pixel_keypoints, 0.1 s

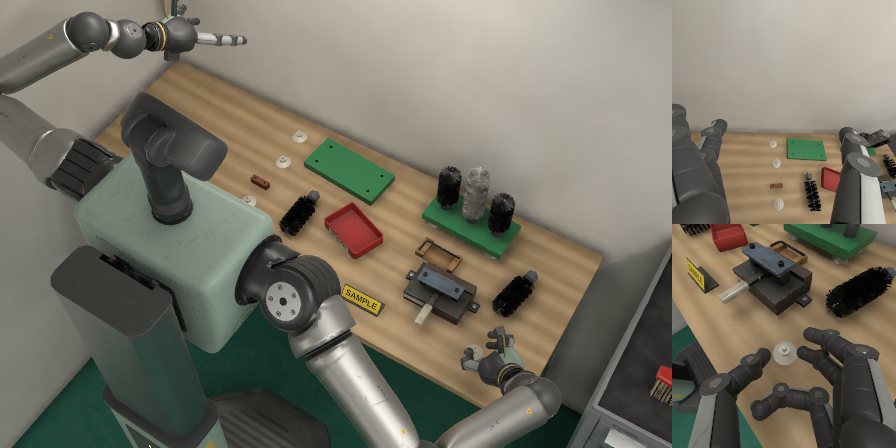R 312 270 1818, -22 -22 95, 95 -26 16, 29, tips 0 -25 145, 23 31 146, 0 23 147, -23 -22 97. L -261 -420 1839, 66 -23 72, 74 40 -54, 126, tips 0 76 145, 23 -102 129, 0 -74 147, -23 -102 129. Base. Camera 1696, -3 -58 -81

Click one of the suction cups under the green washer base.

R664716503633690503651681502t500500500i500500500m500500499r500500501 L336217500402225500358197500t500500500i500499500r500499500
